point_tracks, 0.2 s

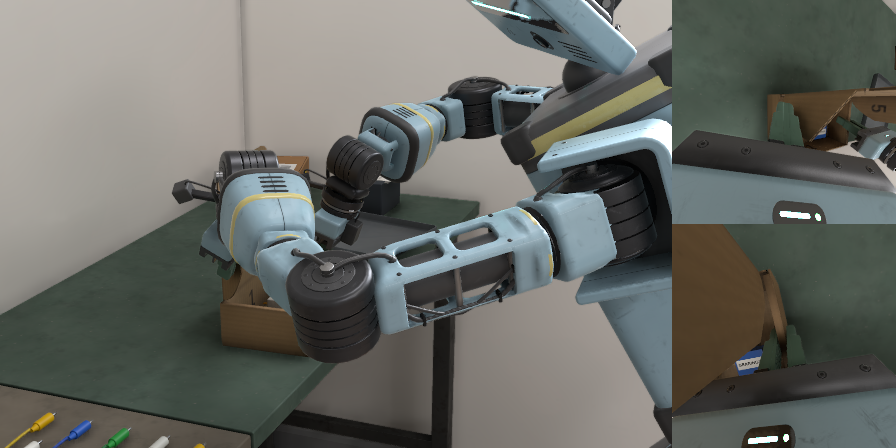R -34 81 1821, -31 86 40, 33 -29 90, 9. L -161 66 1584, -22 62 75, 47 -61 64, 0. Base. Camera 680, -1 -95 -30
0: (337.1, 209.1, 1.773)
1: (312.1, 273.8, 1.808)
2: (318.1, 268.0, 1.834)
10: (237.7, 216.9, 1.494)
11: (228.9, 263.6, 1.591)
12: (221.6, 272.2, 1.578)
base: (0.000, 0.000, 0.000)

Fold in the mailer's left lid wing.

0: (336.8, 211.9, 1.775)
1: (312.3, 276.3, 1.810)
2: (318.0, 271.0, 1.835)
10: (271.0, 219.9, 1.514)
11: (245.4, 261.6, 1.608)
12: (237.7, 268.8, 1.594)
